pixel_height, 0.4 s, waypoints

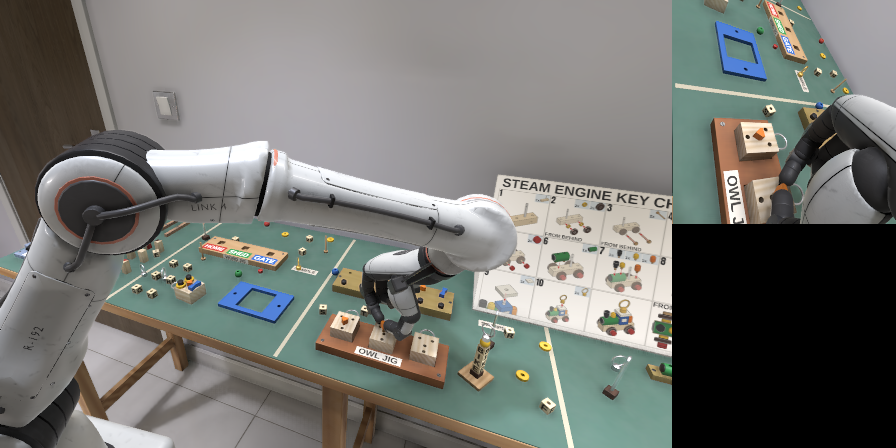R 101 470 505, 0 100 -1, -50 1 86, 0, tips 24 51 154, 26 80 156, 9 64 89, -14 60 80, -31 59 72. Camera 530, 1 45 89, 100 -2 0

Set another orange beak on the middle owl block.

R384327054497498498501t501506497i501494497m500500500r500500500l501500501
